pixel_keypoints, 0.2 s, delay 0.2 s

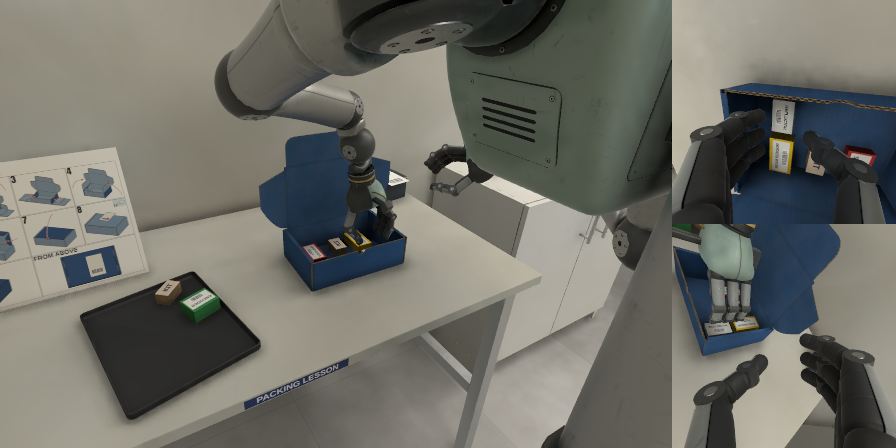R 243 -117 996, -80 20 56, 4 -92 39, 37, tips 0 -28 145, 23 26 147, 0 26 147, -23 27 146. L 82 23 989, 16 81 56, -87 38 -30, 43, tips 0 31 145, 23 -29 147, 0 -29 147, -23 -29 147. Base. Camera 577, 2 -88 -48

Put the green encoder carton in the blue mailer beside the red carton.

R647406499599442500597412499t500500500i500500500m500500500r500500500 L502434440491511444526497439t500512500i500489500m500488500r500488500 B500500500
